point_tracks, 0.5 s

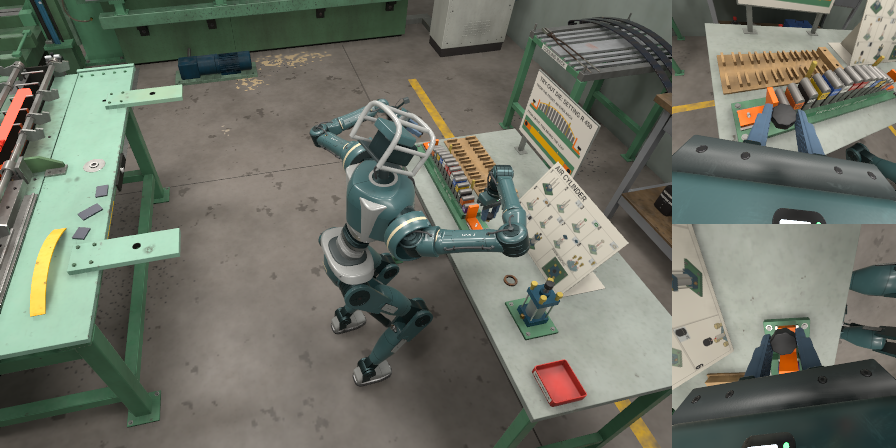R 574 -30 1711, 3 68 73, -93 29 -24, 32. L 377 -422 2068, 84 51 20, -27 70 -66, 32. Base. Camera 2229, -1 -68 -73
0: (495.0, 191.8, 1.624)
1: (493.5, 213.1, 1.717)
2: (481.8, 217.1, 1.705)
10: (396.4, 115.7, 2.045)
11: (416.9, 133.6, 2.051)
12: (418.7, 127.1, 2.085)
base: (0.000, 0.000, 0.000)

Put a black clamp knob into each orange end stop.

0: (495.1, 191.7, 1.624)
1: (490.0, 214.3, 1.714)
2: (485.4, 215.9, 1.709)
10: (396.4, 115.7, 2.045)
11: (417.5, 131.5, 2.062)
12: (418.2, 129.0, 2.075)
base: (0.006, 0.050, -0.062)
